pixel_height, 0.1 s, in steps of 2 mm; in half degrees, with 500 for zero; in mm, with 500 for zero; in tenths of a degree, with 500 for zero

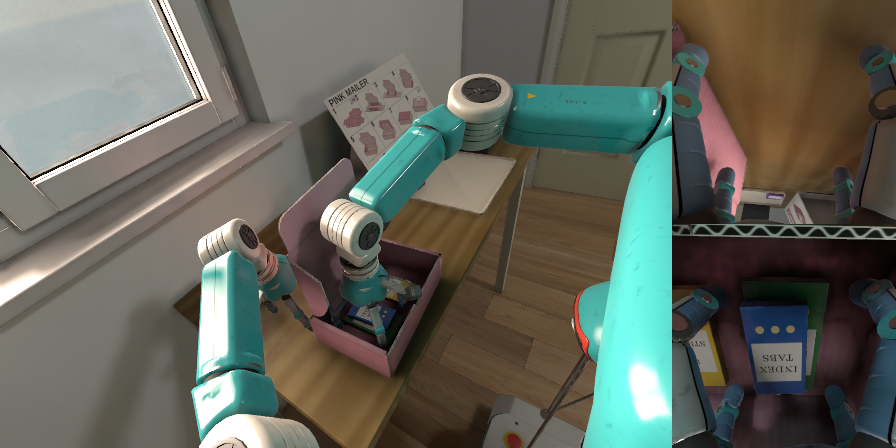R -37 505 359, 0 100 1, -98 0 -22, 107, tips 0 -60 123, 65 0 121, 0 61 122, -60 0 123. L -167 491 417, 26 92 28, -93 32 -16, 126, tips 0 72 123, 73 0 123, 0 -73 123, -73 0 123. Base. Camera 1273, -13 61 78, 98 20 0

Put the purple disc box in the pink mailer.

R370311387500500500498t500500500i495500502m500499500r500500500 Li500500500m500500500r500500500
